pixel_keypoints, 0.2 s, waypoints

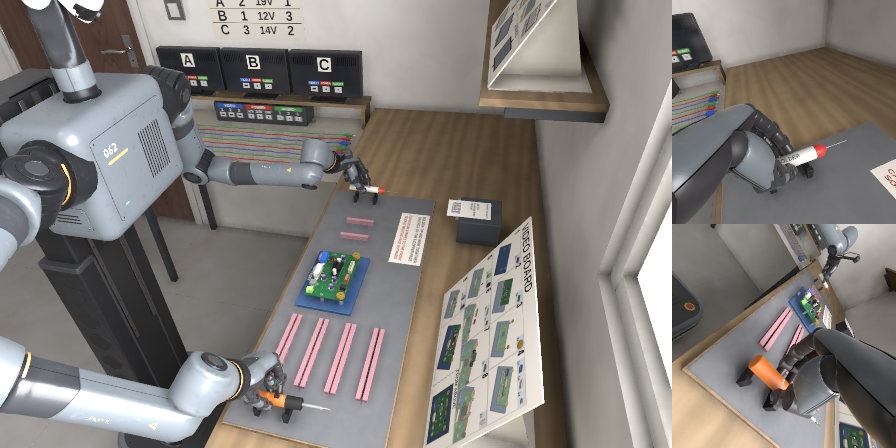R -124 323 882, 34 78 52, 23 -61 76, 15, tips 16 31 123, 25 63 125, 6 62 124, -14 43 57. L 86 -115 1426, 52 75 41, -30 60 -74, 11, tips 17 -32 123, 25 -60 125, 6 -60 124, -14 -43 56. Base. Camera 1653, -6 -79 -61

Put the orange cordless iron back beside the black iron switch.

R406695506431763511436749498t503520493i499488496m500492496r500500500 L507398503526448506527442500t502481493i499510496m500510495r500500500 B500500500
